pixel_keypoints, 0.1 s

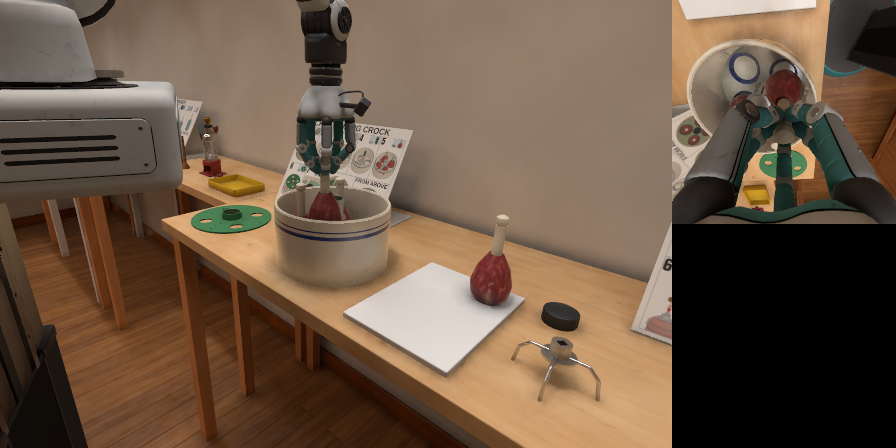R -21 -111 755, -2 93 36, -97 -10 21, 13, tips 0 -14 146, 13 -4 146, 8 12 146, -8 12 146, -14 -4 146. Base. Camera 1269, 2 -93 -36

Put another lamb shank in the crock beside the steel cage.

R489355522492448523483446520t500513492i483505490m491486490r510486490l516506490 B500500500
